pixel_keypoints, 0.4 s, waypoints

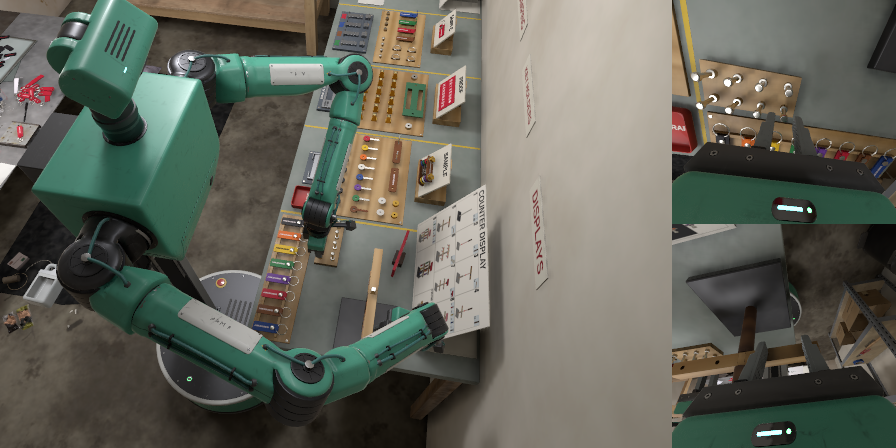R 104 300 1168, -49 39 78, -16 84 -52, 50. L -50 78 1392, -1 52 85, -18 84 -52, 26. Base. Camera 1299, 1 -52 -85

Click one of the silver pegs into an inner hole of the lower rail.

R567657500540652500537691500 L482514522482553521484534521 B500500500
